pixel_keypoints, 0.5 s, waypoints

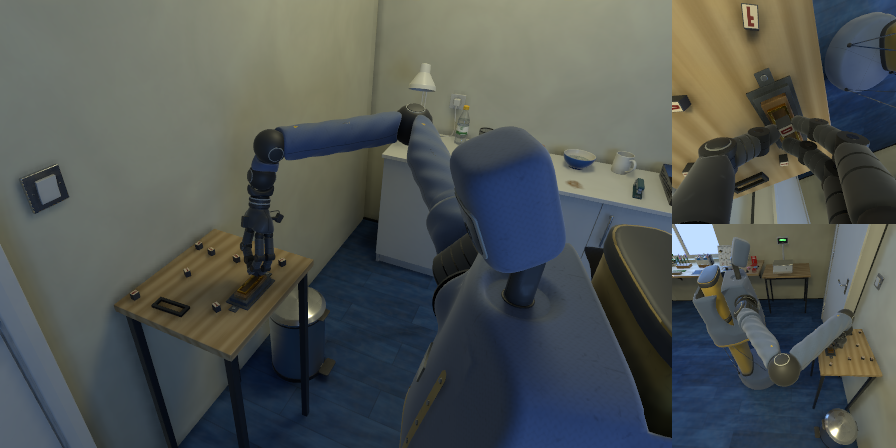R -236 124 1259, -12 97 22, 65 25 -72, 7, tips 0 -16 176, 15 18 179, -15 8 176. Base. Camera 1658, 2 -84 -54

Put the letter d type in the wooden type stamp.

R418505509415564505418567509t500508497i500488496m500500500 B500500500
